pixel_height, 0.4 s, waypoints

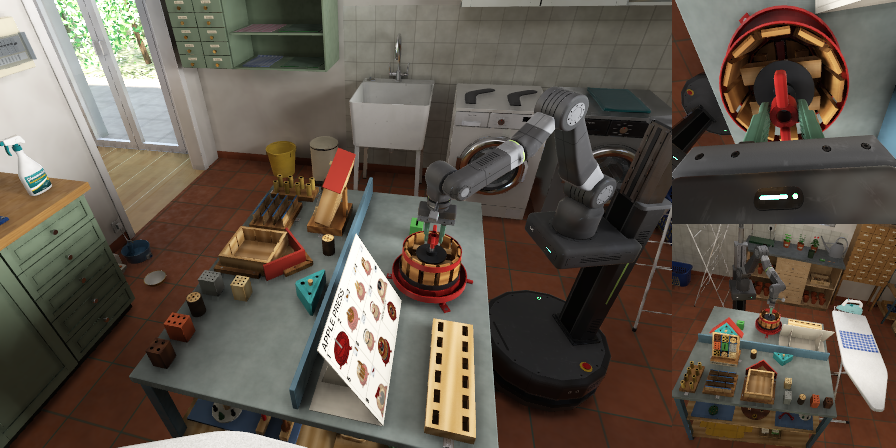R 280 779 973, 0 100 1, -96 0 28, 33. Base. Camera 979, -2 59 81, 100 4 0

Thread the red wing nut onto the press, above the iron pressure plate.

R432238195499500500490 B500500500
